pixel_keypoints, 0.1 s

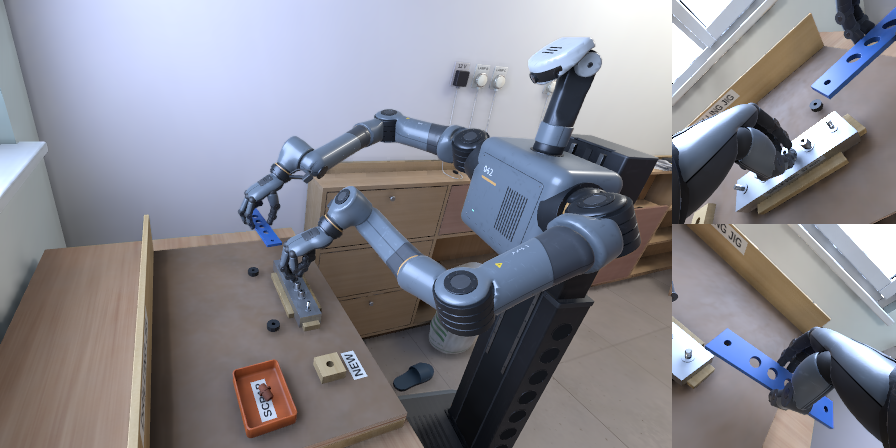R -214 -7 1050, -12 88 45, -86 13 -49, 36, tips 17 20 123, 26 73 125, 6 73 124, -14 43 56. L -99 121 922, -18 88 44, 91 -2 42, 6, tips 17 -37 123, 25 -60 124, 6 -59 124, -14 -43 56. Base. Camera 637, 12 -88 -46

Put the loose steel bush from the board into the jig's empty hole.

R425436499431493496417496503t502515497i499493498m500494498r500500500 L466510501463572499455573503t502479491i499510497m500510495r500500500 B500500500
